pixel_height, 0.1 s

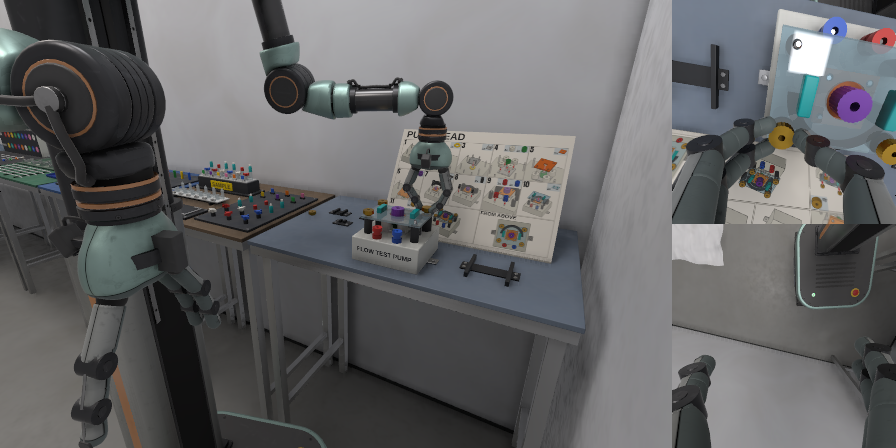R -172 237 270, 0 100 0, 23 0 97, 126, tips 0 -75 146, 12 74 147, -12 74 147. L 206 254 786, 0 100 0, -91 -1 41, 15, tips 0 16 145, 12 -16 146, -12 -15 146. Base. Camera 374, -1 35 94, 100 2 0

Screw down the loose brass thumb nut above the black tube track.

R158358137 L426204121500555500485t500486494i500511496m500512496 B500500500
